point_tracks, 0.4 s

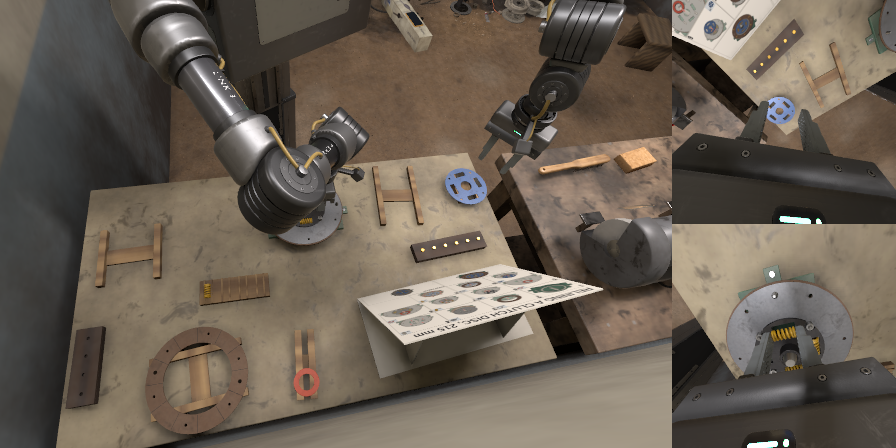R -44 -63 931, -10 45 89, 18 88 -43, 33. L 339 -135 745, -9 45 89, -77 -60 23, 43. Base. Camera 878, 9 -45 -89
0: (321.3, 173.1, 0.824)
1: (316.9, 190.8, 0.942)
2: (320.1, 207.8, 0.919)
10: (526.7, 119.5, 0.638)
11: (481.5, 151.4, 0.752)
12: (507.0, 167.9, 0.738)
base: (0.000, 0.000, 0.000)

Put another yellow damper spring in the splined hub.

0: (321.3, 174.1, 0.828)
1: (317.9, 196.6, 0.939)
2: (319.2, 203.3, 0.930)
10: (526.7, 119.4, 0.638)
11: (481.5, 151.4, 0.752)
12: (507.0, 167.8, 0.738)
